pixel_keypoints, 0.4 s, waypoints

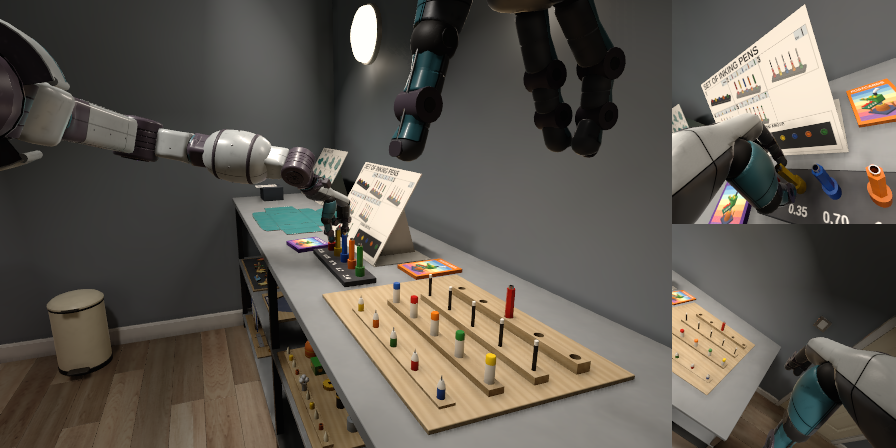R 115 -66 307, 2 97 23, 93 -10 35, 119, tips 21 -14 152, 30 130 154, 6 130 155. L 4 31 1289, 7 96 28, -65 25 -72, 16, tips 22 -33 153, 23 -83 155, 9 -55 92. Base. Camera 415, -2 -97 -23

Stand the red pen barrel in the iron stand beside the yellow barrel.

L499435490496496487506491493t500499500i500501500m500500500 B500500500
